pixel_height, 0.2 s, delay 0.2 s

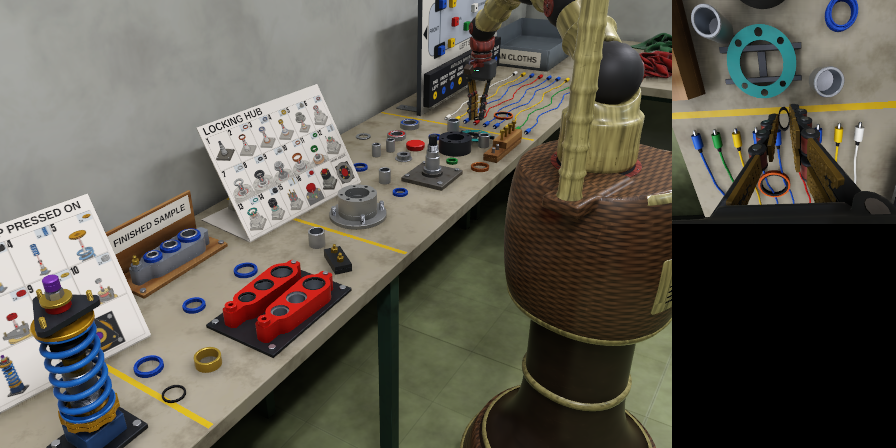R 433 742 2083, -1 100 -1, -81 0 59, 16. Base. Camera 799, -2 48 88, 100 5 0

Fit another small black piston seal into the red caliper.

R477112060500500500496 B500500500
